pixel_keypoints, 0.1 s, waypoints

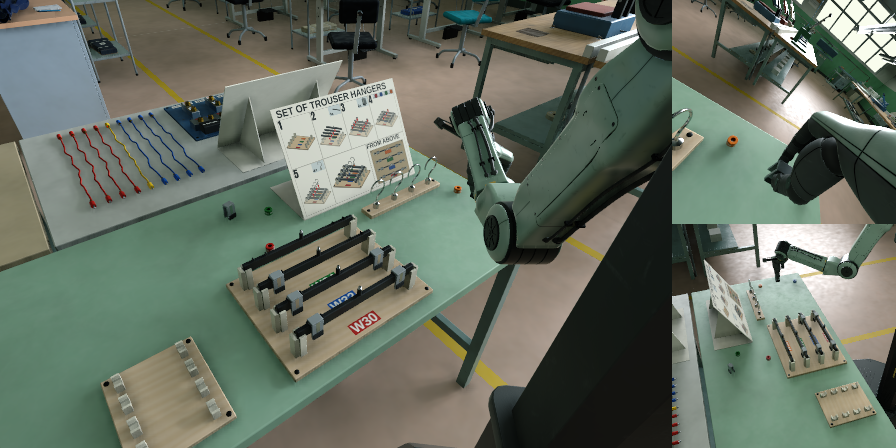R 386 -105 1106, -1 77 64, 87 -31 39, 5, tips 19 39 148, 21 71 150, 8 54 76, -14 51 68. Base. Camera 709, 2 -77 -63

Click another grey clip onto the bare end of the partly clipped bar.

R633378478620440480624437480t501514496i502487496m500500500r500500500 B501500500
